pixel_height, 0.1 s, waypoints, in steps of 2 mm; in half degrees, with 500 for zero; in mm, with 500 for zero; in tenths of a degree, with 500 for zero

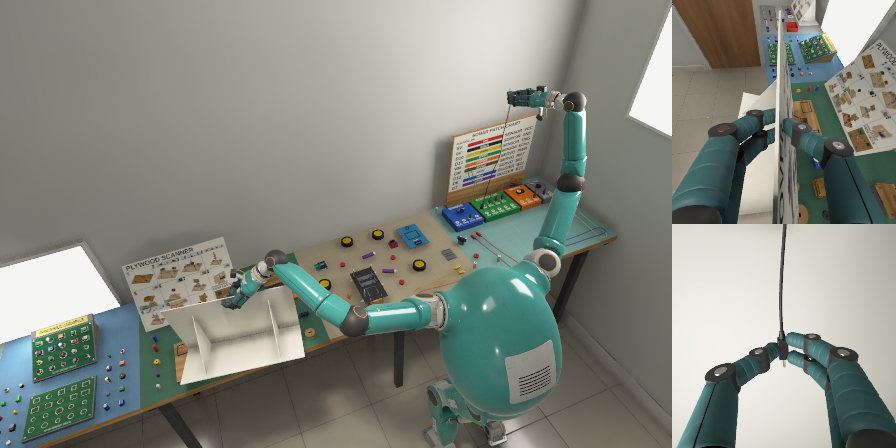R 609 769 1559, -62 19 77, -77 7 -64, 5, tips 0 -12 144, 12 10 146, -12 10 146. L -447 1089 898, -78 62 -12, -17 -2 99, 0, tips 0 5 145, 12 -11 145, -12 -7 145. Base. Camera 2305, -6 66 75, 100 8 0

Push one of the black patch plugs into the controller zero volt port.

R512094768500500500495t500528484i500474485m500475486 L227300608t500474483i500522489m500527483 B494457500
